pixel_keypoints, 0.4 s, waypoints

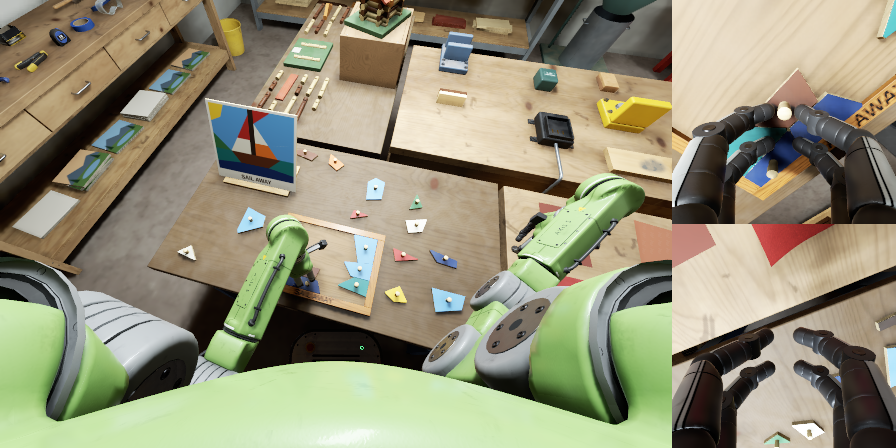R 539 64 724, 0 47 88, -58 72 -38, 17, tips 18 -17 146, 18 17 147, -18 17 146, -18 -17 146. L -105 145 769, 0 47 88, 45 79 -42, 18, tips 18 17 147, 18 -17 147, -18 -17 146, -18 17 147. Base. Head 0 62. Camera 781, 0 -47 -88

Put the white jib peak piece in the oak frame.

R718503500t500500500i500500500m500500500r500501500 L458547487466575491462562486t500500500i500500500m500500500r500500500 B500500500 E501499
